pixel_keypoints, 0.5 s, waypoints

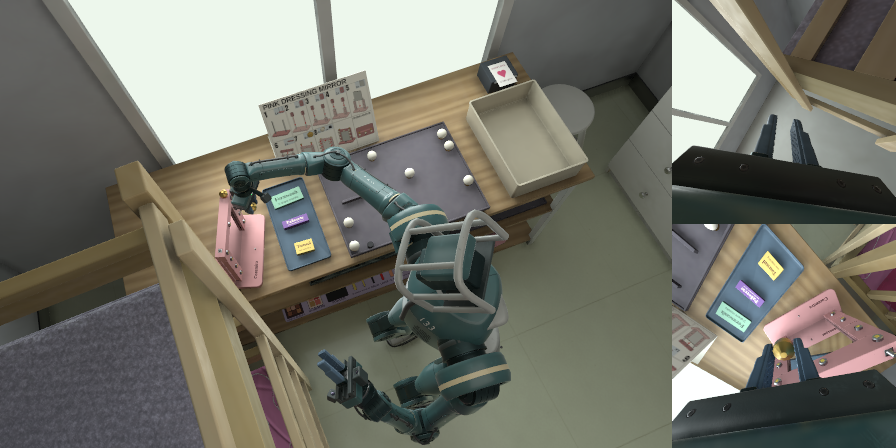R -273 -58 1684, 6 41 91, -27 88 -38, 27. L -28 318 1213, -62 -66 -42, -4 56 -83, 20. Base. Camera 1800, -6 -41 -91

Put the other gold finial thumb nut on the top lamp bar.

R408446500417468497414476503 L518742500 B494455641
